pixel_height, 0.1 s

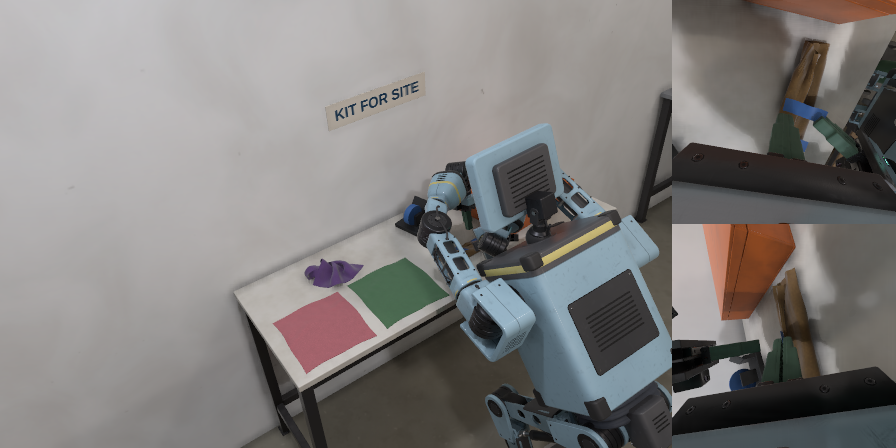R 365 1162 1496, 3 54 84, 31 79 -52, 1. L 337 1146 1565, 13 95 -30, 45 -32 -83, 0. Base. Camera 1213, -7 56 82, 99 13 0

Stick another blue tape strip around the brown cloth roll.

R480239052500500500499 L472230051500500500500
